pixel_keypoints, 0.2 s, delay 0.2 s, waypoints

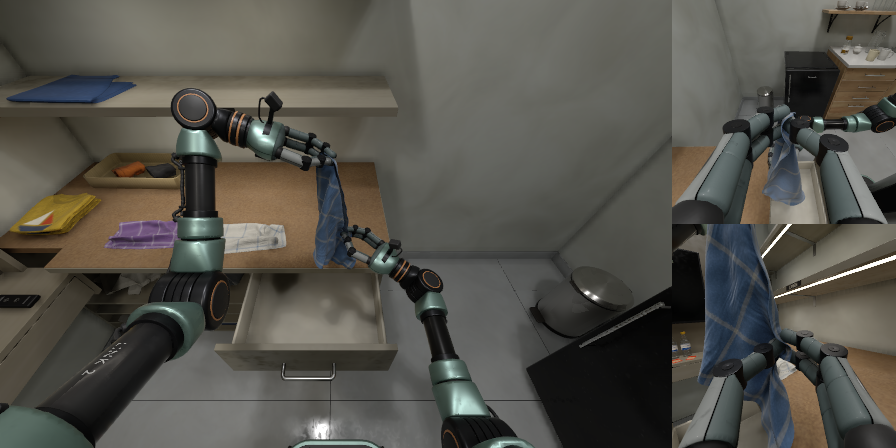R 32 27 684, -80 -56 21, 56 -59 58, 0, tips 0 -9 146, 12 4 147, -12 3 147. L -19 -127 496, 94 26 22, -4 73 -68, 0, tips 0 4 146, 12 -2 147, -12 -2 147. Base. Head 0 45. Camera 1490, 0 -70 -71

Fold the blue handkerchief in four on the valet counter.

R548552501509517500513510500t500526485i500478488m500479488 L428371499489406500490398500t500472483i500519489m500521488 B500500500 E500500
